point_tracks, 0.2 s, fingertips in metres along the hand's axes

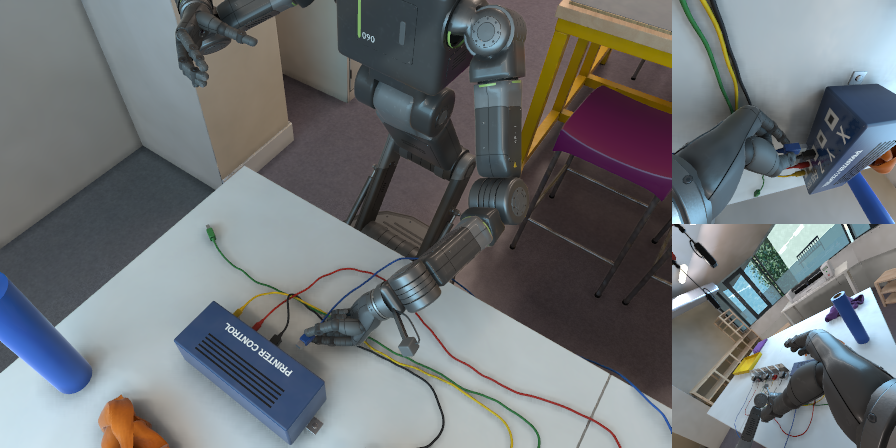R -187 -291 907, 78 57 -24, -60 58 -55, 96, tips 15 -12 123, 21 106 124, 4 106 125, -13 107 122, -28 104 102. L -43 209 994, -99 14 6, -13 -60 -79, 3, tips 16 -33 124, 16 -58 126, 6 -44 66, -10 -41 58, -22 -41 53. Base. Camera 953, -3 -62 -78
0: (176.4, 19.8, 0.936)
1: (249.3, 40.0, 0.939)
2: (201.1, 67.6, 0.875)
3 thumb: (0.015, -0.012, 0.123)
4 index: (0.021, 0.106, 0.124)
5 middle: (0.004, 0.106, 0.125)
6 ring: (-0.013, 0.107, 0.122)
7 little: (-0.028, 0.104, 0.102)
10: (375.7, 326.0, 0.987)
11: (311.2, 331.4, 0.985)
12: (313.2, 336.8, 1.003)
13 thumb: (0.016, -0.033, 0.124)
14 index: (0.016, -0.058, 0.126)
15 middle: (0.006, -0.044, 0.066)
16 ring: (-0.010, -0.041, 0.058)
17 little: (-0.022, -0.041, 0.053)
base: (0.000, 0.000, 0.000)

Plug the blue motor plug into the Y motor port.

0: (176.4, 19.7, 0.936)
1: (249.3, 40.1, 0.939)
2: (201.1, 67.5, 0.875)
10: (372.6, 331.6, 0.984)
11: (308.3, 340.5, 0.980)
12: (310.1, 344.5, 0.996)
13 thumb: (0.016, -0.040, 0.122)
14 index: (0.017, -0.051, 0.124)
15 middle: (0.006, -0.044, 0.065)
16 ring: (-0.011, -0.041, 0.058)
17 little: (-0.021, -0.040, 0.053)
